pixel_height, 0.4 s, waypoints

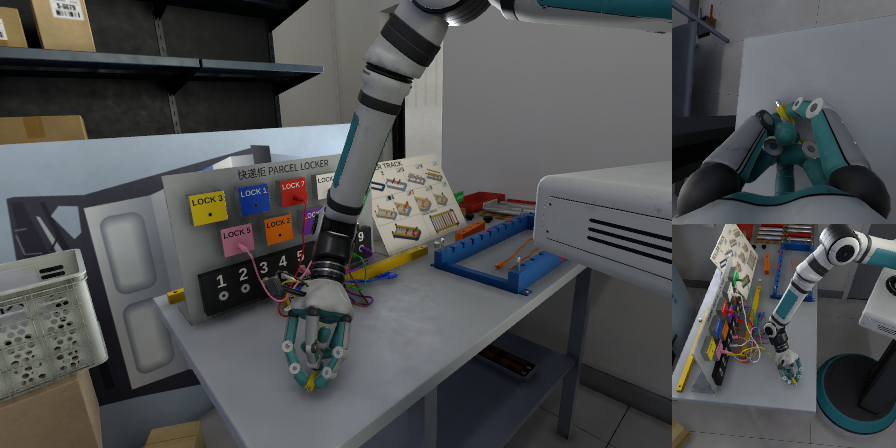R -59 363 447, -18 74 -64, 20 67 72, 25, tips 0 17 121, 13 0 146, -15 -21 74, 12 -15 97, -11 -1 145. Base. Camera 386, -2 27 96, 100 7 0

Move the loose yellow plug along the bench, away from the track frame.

R306392023500500500507t500511483i491500496m502502516r500498496l508500496 B500500500
